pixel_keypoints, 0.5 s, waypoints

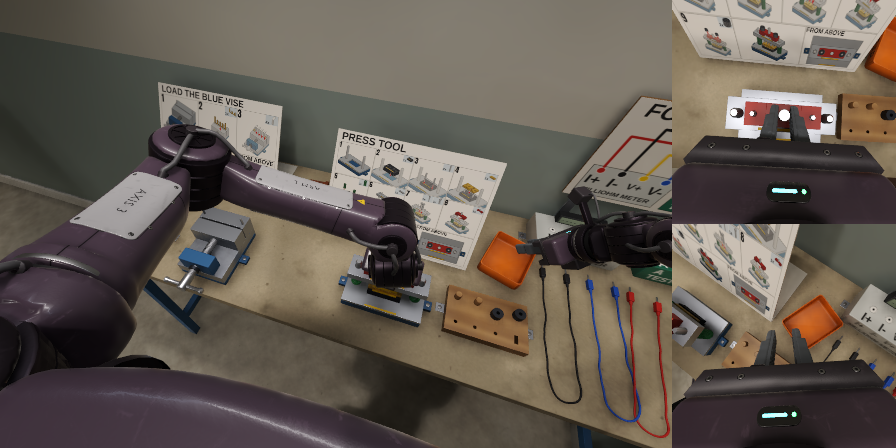R 419 49 681, -19 11 98, 93 -30 22, 23. L 126 94 702, 17 13 98, 94 26 -20, 15. Base. Camera 1617, 0 -61 -80

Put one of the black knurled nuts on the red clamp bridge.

R742528500679538498699526502 L555561499565566497544556502 B500500500
